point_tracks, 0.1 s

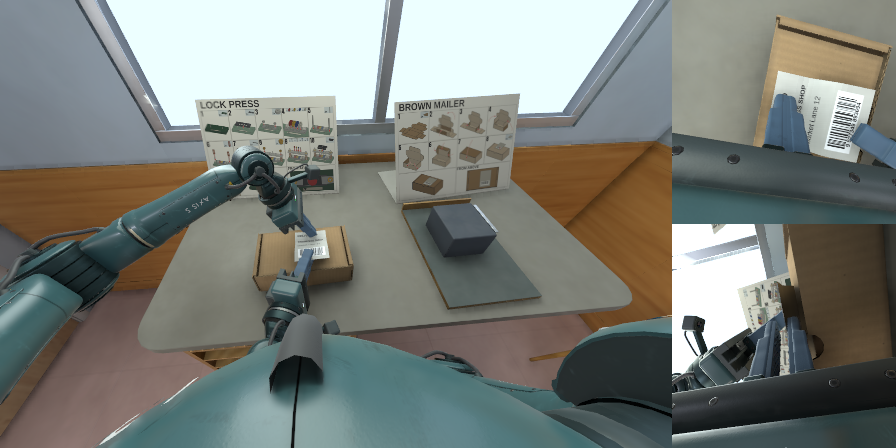R -61 73 487, 21 -67 71, 1 73 69, 10. L -62 17 547, 42 59 69, 13 71 -69, 0. Base. Head -7 46. Camera 485, 0 -70 -72
0: (286.9, 308.7, 0.402)
1: (306.4, 252.3, 0.477)
2: (307.6, 260.8, 0.497)
10: (280.7, 197.4, 0.464)
11: (310.0, 233.2, 0.540)
12: (309.5, 227.2, 0.554)
base: (0.000, 0.000, 0.000)
head: (-0.121, 0.801)

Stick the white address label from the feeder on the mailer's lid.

0: (286.9, 311.8, 0.395)
1: (306.6, 253.4, 0.468)
2: (308.0, 263.3, 0.492)
10: (281.1, 198.7, 0.468)
11: (310.1, 234.1, 0.544)
12: (309.6, 228.1, 0.557)
